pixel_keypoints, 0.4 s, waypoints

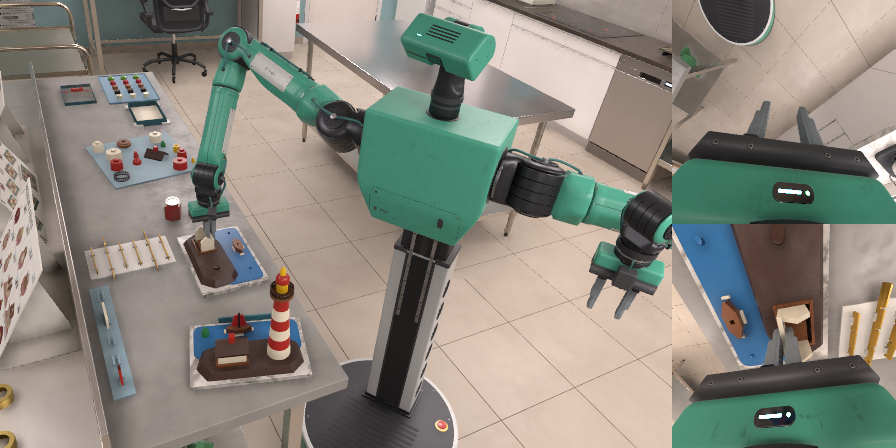R -383 36 1685, -10 83 56, -89 18 -43, 5. L 514 157 1058, -11 81 57, 88 35 -33, 40. Base. Camera 1085, 10 -82 -56

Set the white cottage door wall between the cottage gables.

R373467501377516500372517502 L792548500 B500500500
